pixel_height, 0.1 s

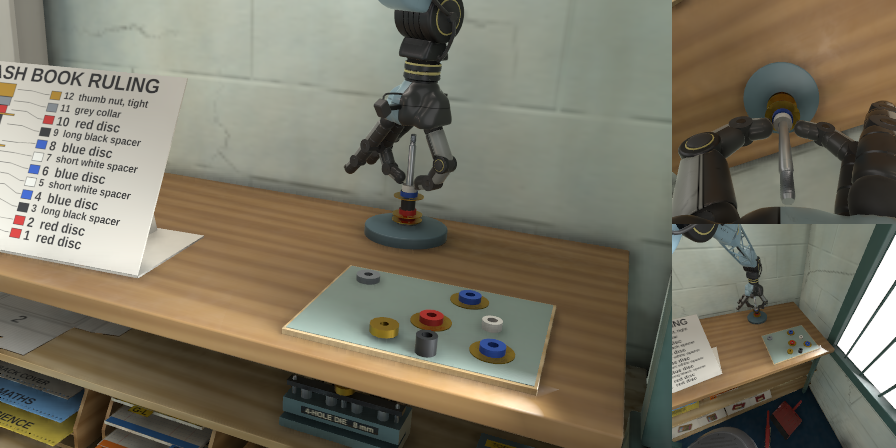R 139 291 1104, -3 100 3, -67 -4 74, 26, tips 0 -26 157, 30 115 165, 0 23 160, -30 124 157. Base. Camera 385, 1 32 95, 100 -5 0

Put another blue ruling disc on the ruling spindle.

R409166124500500500503t500499500i500506495m500502500r500500500 B500500500
